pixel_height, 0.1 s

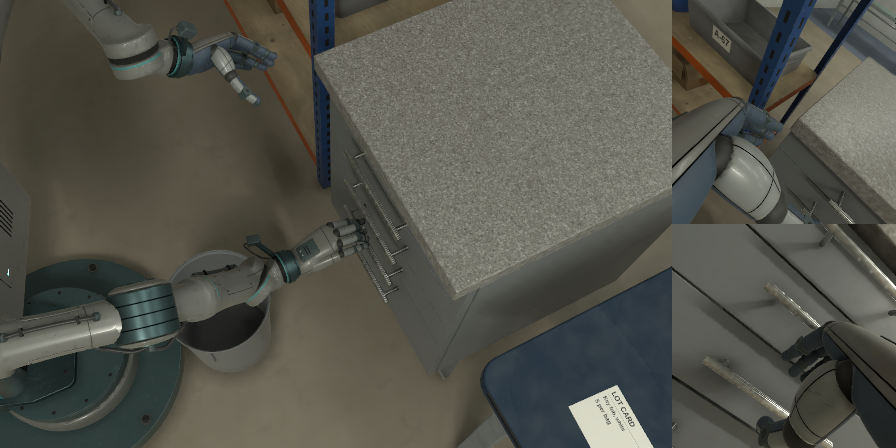R 24 1325 591, 64 69 34, 61 -72 32, 61, tips 15 13 122, 22 95 122, 4 83 123, -12 82 119, -28 84 106. L -123 988 736, 79 53 -31, -18 -27 -94, 93, tips 15 10 122, 21 -103 119, 4 -105 123, -13 -106 119, -28 -102 98. Camera 1374, 0 91 43, 100 0 0

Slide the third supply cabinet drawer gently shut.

R326243073500500500494t500500500i499488501m500499499r500500500l501500500 L261076387
